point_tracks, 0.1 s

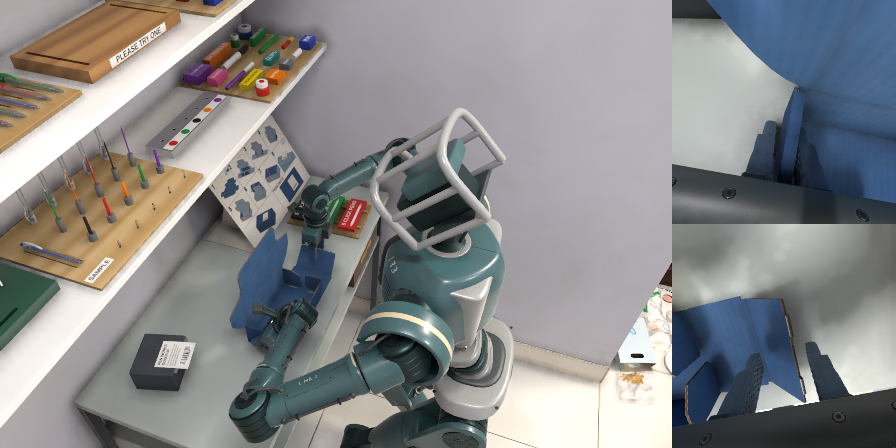R -57 82 1641, 1 74 68, 36 -63 68, 44. L -208 305 1442, -61 42 67, 35 -62 70, 17. Base. Camera 1984, -1 -73 -68
0: (315.0, 220.8, 1.560)
1: (312.1, 257.2, 1.619)
2: (320.3, 243.0, 1.663)
10: (281.6, 324.1, 1.361)
11: (260.4, 332.1, 1.455)
12: (254.0, 342.8, 1.429)
base: (0.000, 0.000, 0.000)

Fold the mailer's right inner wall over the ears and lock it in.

0: (310.9, 225.8, 1.539)
1: (308.6, 261.5, 1.601)
2: (315.9, 249.0, 1.639)
10: (282.0, 327.3, 1.371)
11: (259.9, 334.6, 1.463)
12: (253.7, 345.3, 1.437)
